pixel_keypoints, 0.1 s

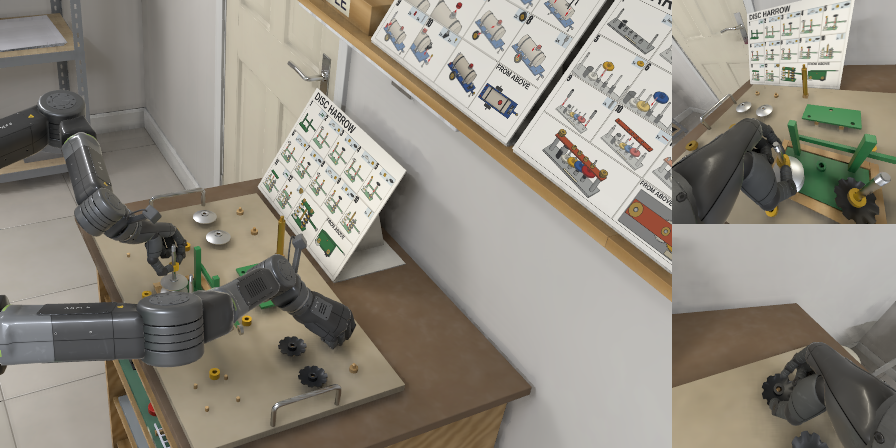R -5 212 1651, 5 52 85, 95 23 -20, 21, tips 15 22 124, 15 72 126, 6 43 74, -10 40 66, -21 39 60. L -330 92 1705, 31 86 40, -37 50 -78, 7, tips 17 -30 106, 18 -60 108, 6 -44 66, -10 -42 59, -21 -40 53. Base. Camera 1157, 9 -82 -56

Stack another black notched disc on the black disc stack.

R493618500491655499503660501t501506499i501490498m500500499r500500499l500500498 L317500506337580507342571504t500499499i501504498m500500500r500500500l500500500 B500500500
